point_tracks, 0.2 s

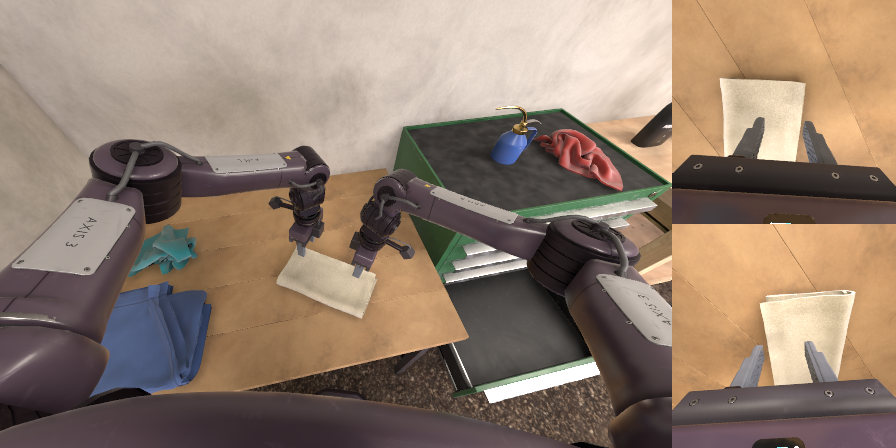R 68 114 720, -14 61 78, -39 69 -61, 51. L -87 62 760, -10 63 77, 39 -69 61, 48. Base. Head 6 52. Camera 1505, 0 -62 -79
0: (370.2, 239.8, 0.626)
1: (363.7, 254.1, 0.742)
2: (355.3, 274.3, 0.698)
10: (305.8, 217.5, 0.667)
11: (310.6, 235.7, 0.781)
12: (299.9, 252.8, 0.739)
base: (0.000, 0.000, 0.000)
head: (0.098, 0.900)

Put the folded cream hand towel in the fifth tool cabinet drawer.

0: (370.2, 243.1, 0.656)
1: (363.5, 258.8, 0.768)
2: (355.8, 277.0, 0.724)
10: (308.0, 221.3, 0.698)
11: (312.3, 240.0, 0.809)
12: (302.1, 256.2, 0.765)
head: (0.100, 0.900)
